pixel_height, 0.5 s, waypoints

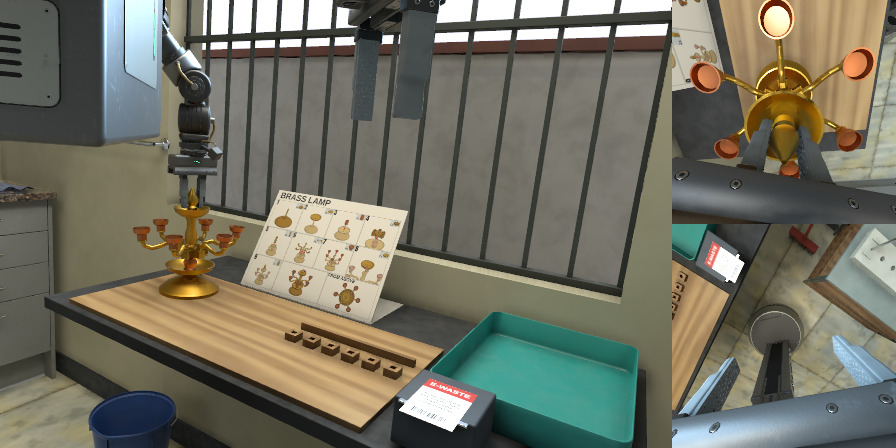R 37 -29 426, 0 100 0, 23 0 -97, 110. L -349 195 1202, 0 100 0, -77 0 -64, 29. Camera 437, 1 18 98, 100 -8 0

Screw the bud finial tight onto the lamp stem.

R381105466500500500500 L191202241500493500513
